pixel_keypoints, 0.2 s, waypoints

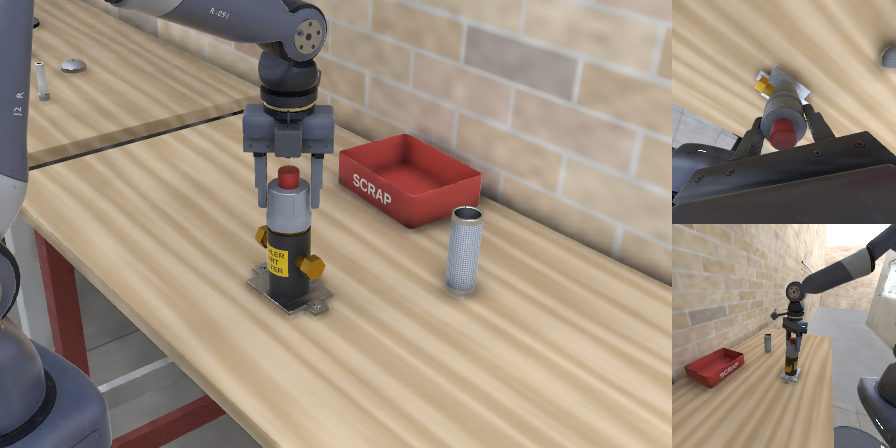R -61 -35 1115, -3 87 50, 100 1 3, 56. Base. Camera 1509, 2 -87 -49

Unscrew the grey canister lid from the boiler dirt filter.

R452330500430467487474450513 B500500500
